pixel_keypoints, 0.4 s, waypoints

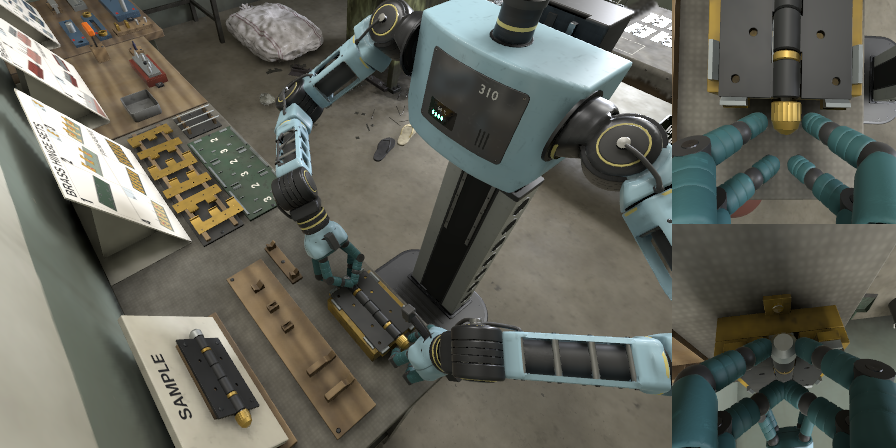R 25 115 779, 46 82 33, 78 -56 28, 14, tips 18 -16 130, 19 15 130, -19 5 126, -19 -5 126. L 142 244 707, -22 32 92, 78 -51 36, 25, tips 19 21 131, 19 -20 131, -19 -11 128, -19 11 128. Base. Camera 1565, 1 -62 -79

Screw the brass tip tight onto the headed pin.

R500497527510581503517576506t500522489i500467480m500480487r500521486 L566742494579677479567697518t499496501i500504500m500496503r500504503 B500500500
